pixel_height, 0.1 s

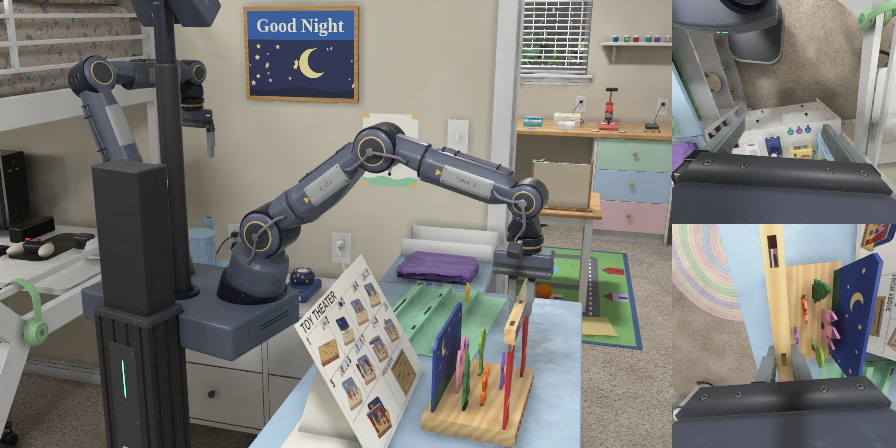R 362 562 1380, 0 100 0, -93 0 36, 19. L -407 378 2126, 0 100 0, -86 0 52, 110. Base. Camera 789, 0 27 96, 100 0 0

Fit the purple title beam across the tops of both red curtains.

R520310222500500500481 L194150411500500500500 B500500500
